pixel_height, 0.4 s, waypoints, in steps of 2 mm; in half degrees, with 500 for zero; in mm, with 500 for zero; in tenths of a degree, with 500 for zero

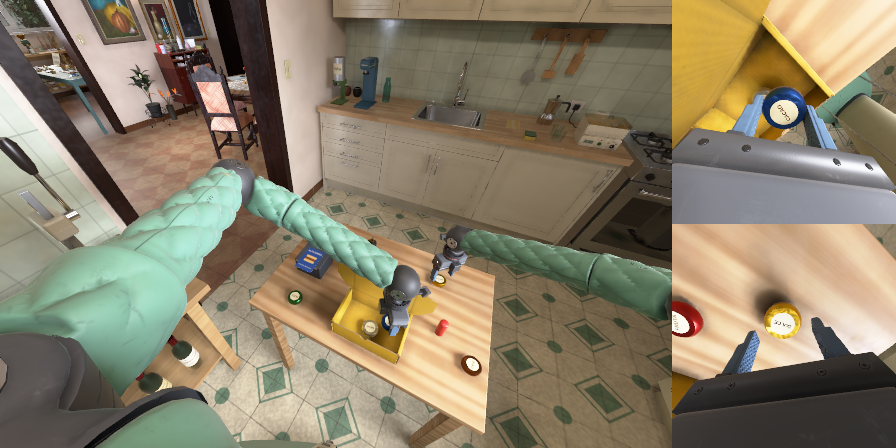R 420 813 591, 0 100 0, 96 0 29, 73. L 165 736 360, 0 100 0, 4 0 -100, 55. Base. Camera 1623, 0 67 74, 100 0 0

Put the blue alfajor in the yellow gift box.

R441274405 L389323431500500500498 B500500499
